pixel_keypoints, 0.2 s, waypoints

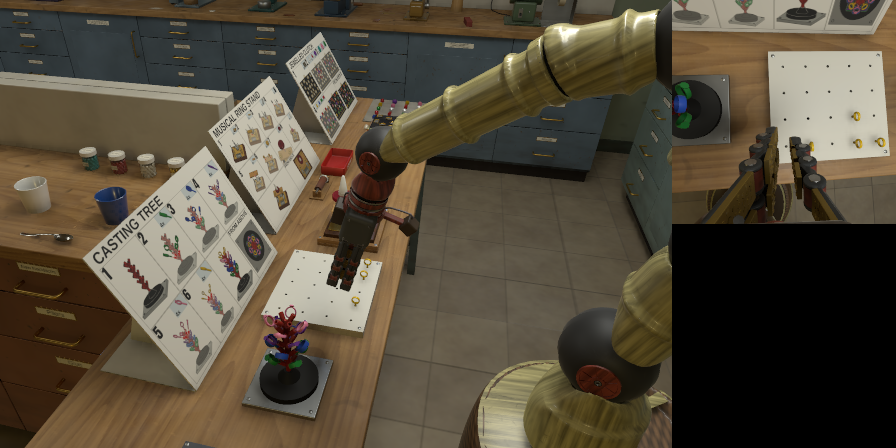R 11 95 976, -21 72 66, 24 -61 75, 13. Base. Camera 1594, 0 -84 -55

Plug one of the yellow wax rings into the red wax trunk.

R529514558512589553516572552 B501500500
